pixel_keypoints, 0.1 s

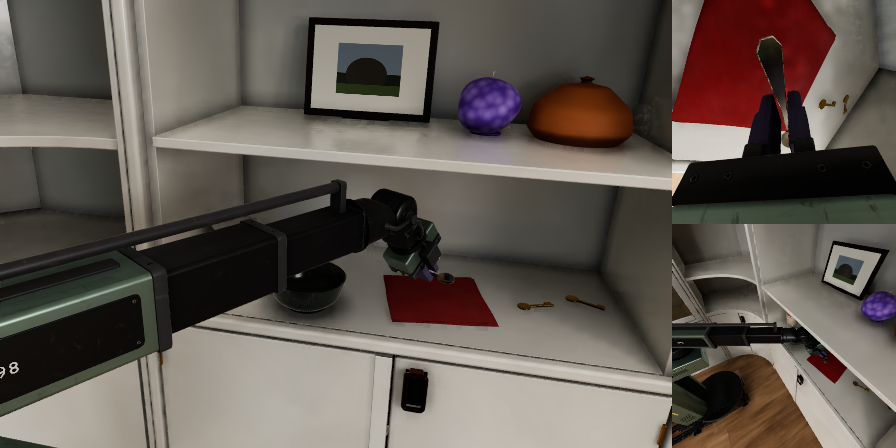R 168 85 1003, 41 57 71, 56 -77 30, 11. Camera 506, 4 -94 -35

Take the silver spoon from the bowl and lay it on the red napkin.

R567514500584572502589560499
